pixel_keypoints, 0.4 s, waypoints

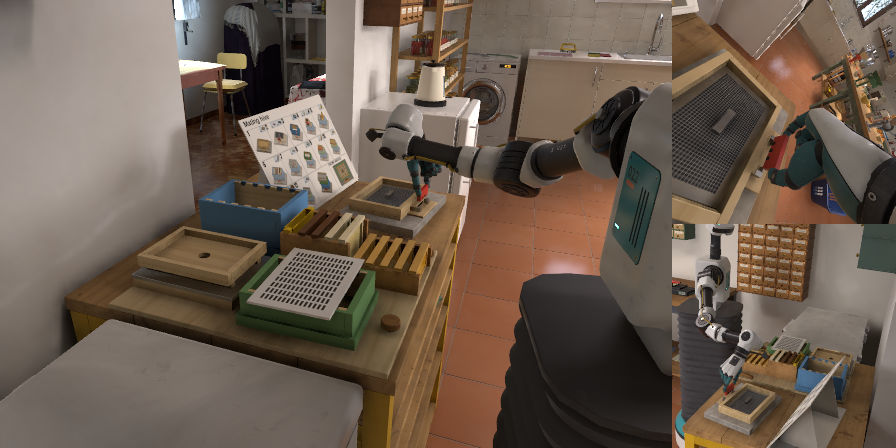R 235 -99 1379, 17 93 31, 48 -36 80, 36, tips 15 12 124, 15 82 125, 7 45 63, -10 42 56, -22 42 51. Base. Camera 572, 1 -91 -42

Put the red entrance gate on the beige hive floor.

R582380505583449501588445493t501517498i501483498m500500500r500500500l501500500 B500500500
